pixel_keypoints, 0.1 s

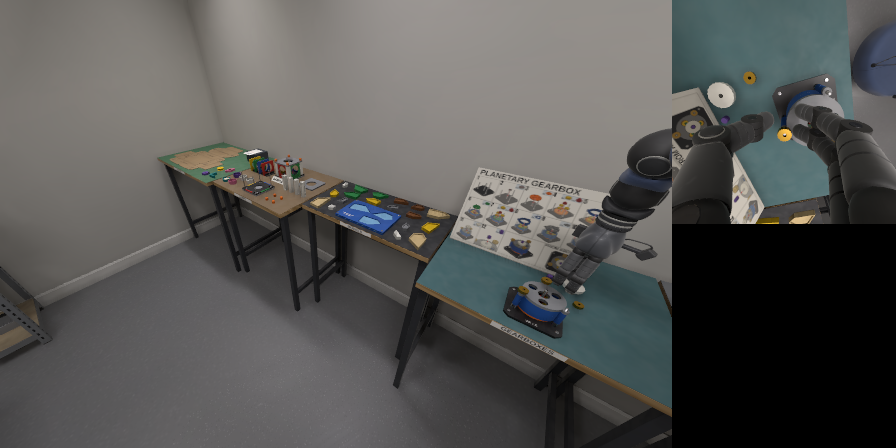R 640 151 654, 0 83 55, -85 29 -44, 25, tips 0 -25 177, 15 23 178, -15 23 178. Base. Camera 614, -1 -83 -56

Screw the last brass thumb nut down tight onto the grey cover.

R763533507735575515737591499t500500500i500500500m500500500 B500500500
